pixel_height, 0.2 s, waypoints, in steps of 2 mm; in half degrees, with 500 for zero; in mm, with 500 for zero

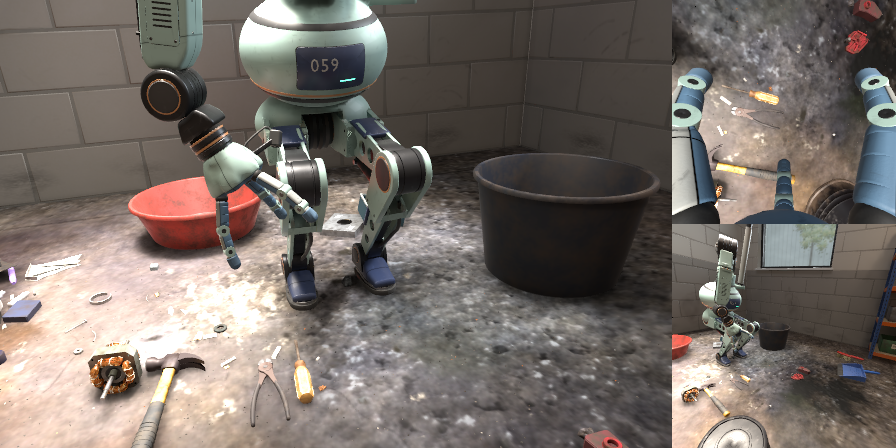R -113 280 704, 50 87 -3, -1 -3 -100, 142, tips 0 -82 147, 71 41 147, -71 41 147. Camera 592, -2 37 93, 100 5 0

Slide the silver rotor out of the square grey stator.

R247240143500497512500i500500500m500500500
